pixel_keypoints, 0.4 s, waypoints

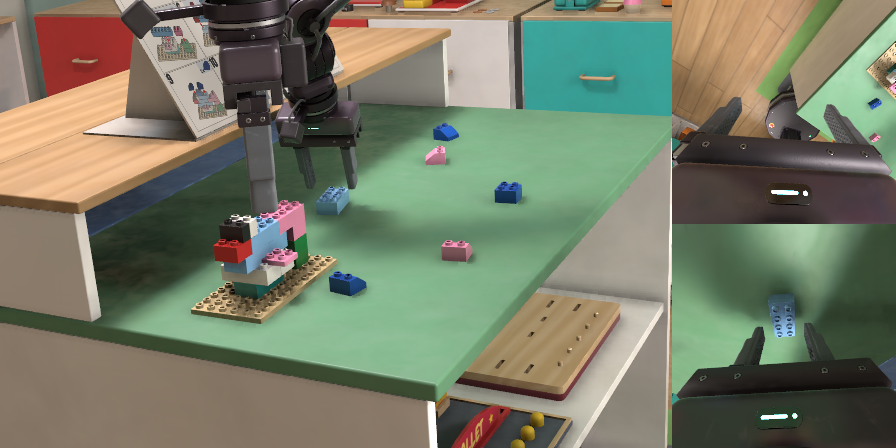R -8 -65 1623, 17 77 62, -96 -2 28, 52. L -63 -41 956, 8 94 33, -8 -33 94, 110. Base. Camera 519, -8 -94 -33

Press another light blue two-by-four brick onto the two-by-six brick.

R481352504519454504472452504 L412219500 B500500500
